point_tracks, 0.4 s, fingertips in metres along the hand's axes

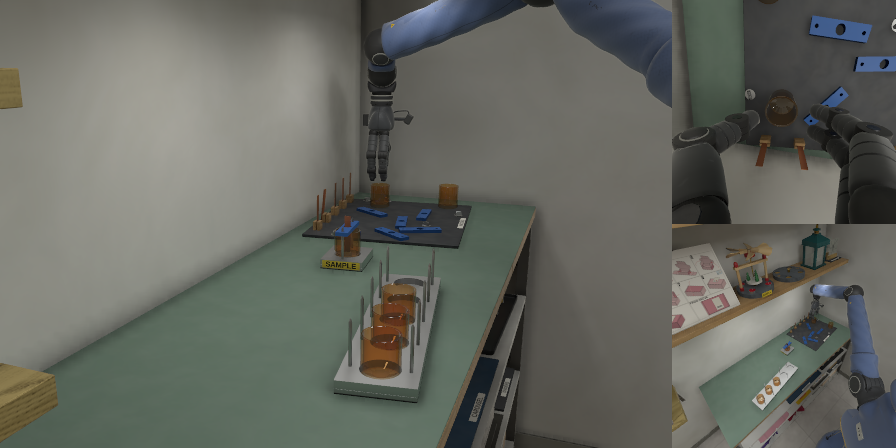R 123 -148 1779, 0 97 25, -23 24 -94, 65, tips 0 -45 176, 15 43 178, -15 43 177. Base. Camera 415, 0 -97 -25
0: (380.4, 125.5, 1.749)
1: (382.2, 166.9, 1.820)
2: (377.2, 172.0, 1.739)
3 thumb: (0.000, -0.045, 0.176)
4 index: (0.015, 0.043, 0.178)
5 middle: (-0.015, 0.043, 0.177)
base: (0.000, 0.000, 0.000)

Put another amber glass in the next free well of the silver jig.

0: (380.2, 126.7, 1.751)
1: (382.0, 168.0, 1.821)
2: (377.0, 173.2, 1.740)
4 index: (0.015, 0.044, 0.178)
5 middle: (-0.015, 0.044, 0.178)
